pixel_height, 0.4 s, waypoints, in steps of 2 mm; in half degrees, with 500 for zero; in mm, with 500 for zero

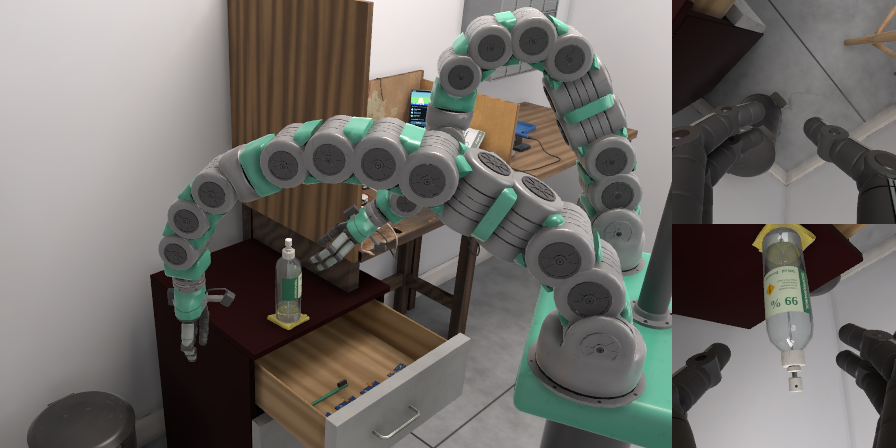R -6 722 1324, -75 66 8, -10 1 -100, 84, tips 0 -51 145, 12 50 147, -12 50 147. L -250 803 1065, 0 100 5, -3 5 -100, 30, tips 0 24 146, 12 -23 147, -12 -23 147. Camera 1537, 2 44 90, 100 -4 0

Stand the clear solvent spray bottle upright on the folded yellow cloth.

R327243417500500499501t500500500i500500500m500500500 L194345367500500500501t500500500i500500500m500501500
